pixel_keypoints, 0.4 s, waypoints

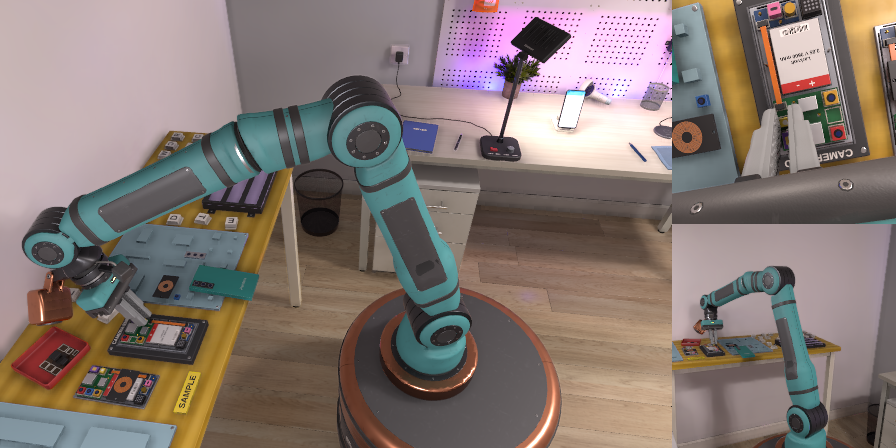R -383 182 945, 42 71 57, -13 66 -74, 9. Camera 809, 0 -74 -67

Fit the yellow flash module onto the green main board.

R264577499310625501302647496
